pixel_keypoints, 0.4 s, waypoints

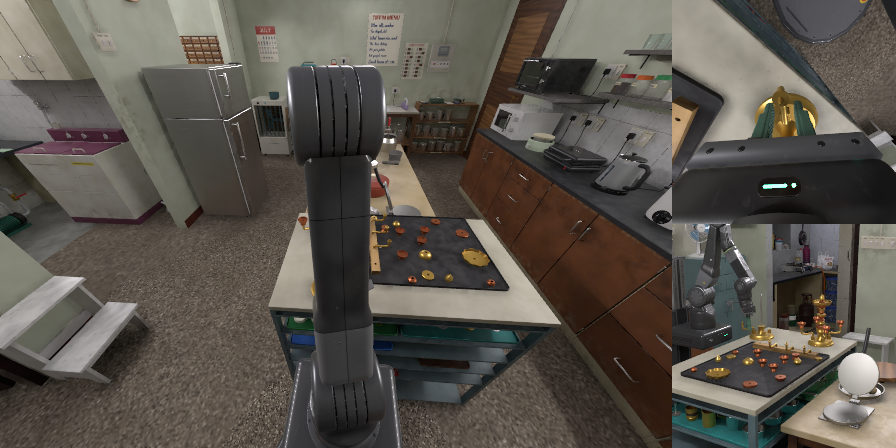R 22 216 732, -8 74 67, -76 40 -52, 28. Base. Camera 679, 0 -79 -61

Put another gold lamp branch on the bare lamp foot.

R519535476518566481508579476 B500500500
